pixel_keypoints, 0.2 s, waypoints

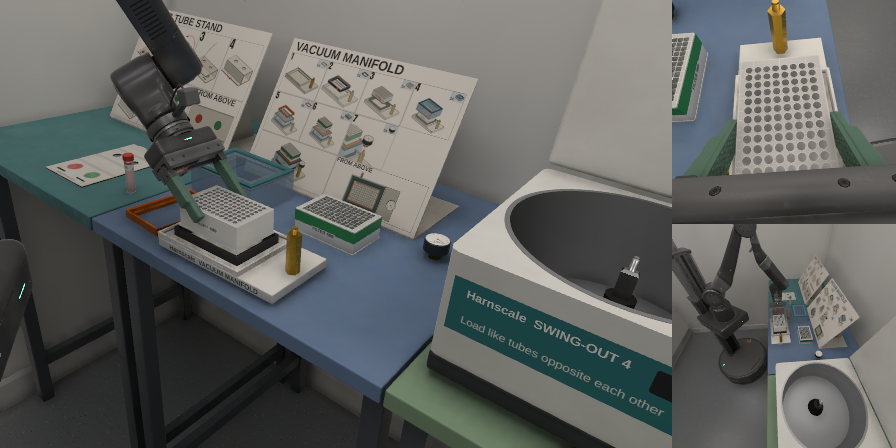R -184 -32 840, 55 83 -4, -57 34 -75, 82. Base. Camera 1281, 9 -88 -47

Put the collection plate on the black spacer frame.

R341377503403458499359487507 B500501500
